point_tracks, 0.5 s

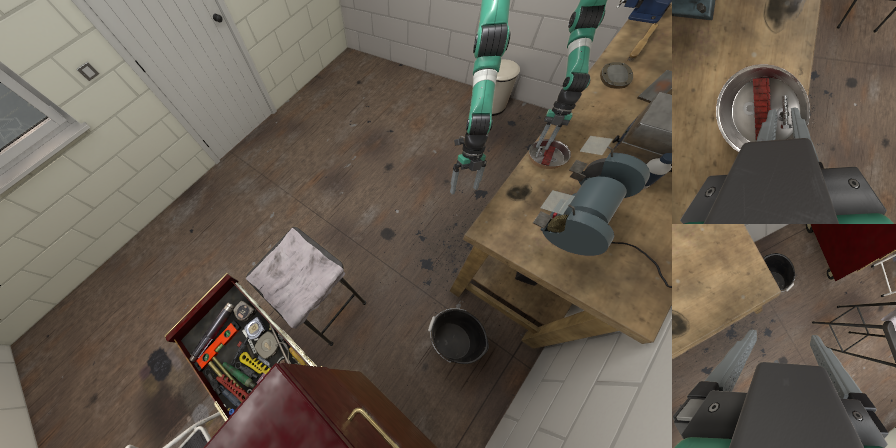R 480 -133 1046, 11 74 66, -98 20 -6, 80. L 876 -332 1185, -3 77 64, -85 -36 39, 20. Base. Camera 1106, -21 -47 -86
0: (470.1, 158.6, 0.967)
1: (476.2, 184.7, 1.049)
2: (450.7, 189.9, 1.044)
10: (557.2, 115.7, 1.108)
11: (536.6, 143.3, 1.193)
12: (547.4, 145.6, 1.177)
base: (0.000, 0.000, 0.000)

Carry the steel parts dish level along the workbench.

0: (470.1, 158.6, 0.968)
1: (476.3, 184.7, 1.050)
2: (450.8, 189.9, 1.044)
10: (568.3, 110.0, 1.100)
11: (547.5, 139.3, 1.175)
12: (558.8, 140.3, 1.169)
